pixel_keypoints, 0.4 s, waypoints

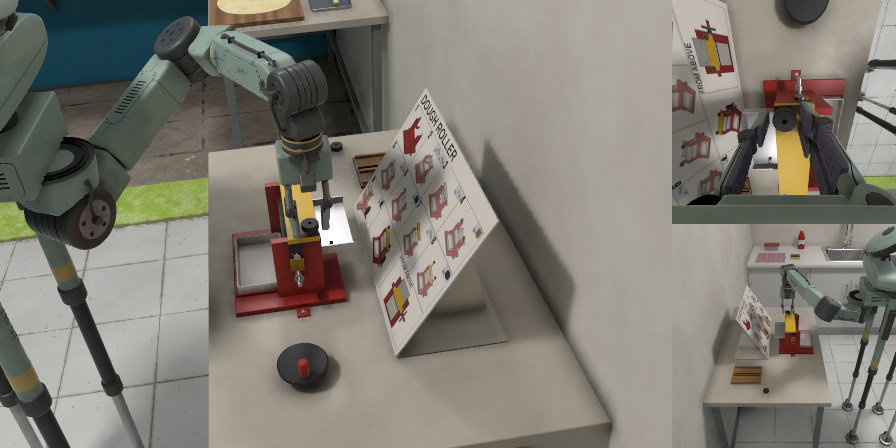R -44 -7 1166, 5 78 62, -99 11 -6, 38. Base. Camera 889, -5 -78 -62

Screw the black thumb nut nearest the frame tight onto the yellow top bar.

R468403500487490500460496500 B500500500
